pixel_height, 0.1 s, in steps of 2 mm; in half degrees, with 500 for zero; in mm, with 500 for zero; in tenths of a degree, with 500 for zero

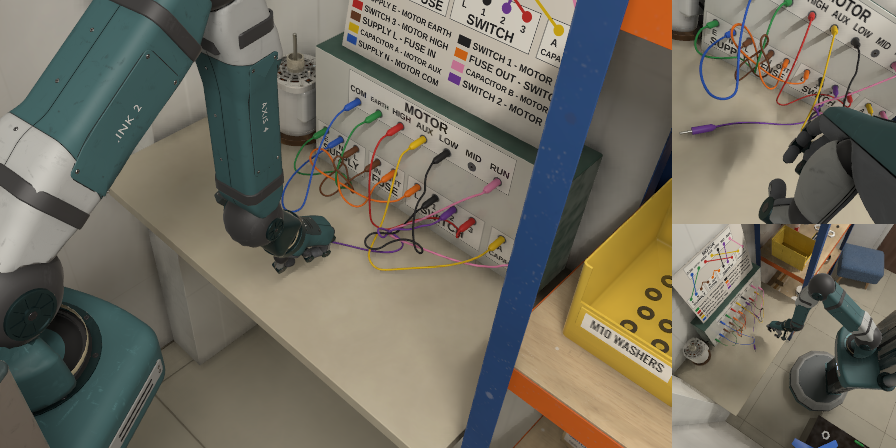R -46 836 778, -17 97 17, 82 4 57, 12, tips 17 28 107, 17 67 108, 6 43 74. Base. Camera 1717, 1 70 72, 100 -1 0

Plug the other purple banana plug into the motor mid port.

R286256428490463485499t500500500i500500500m500501501 B500500500
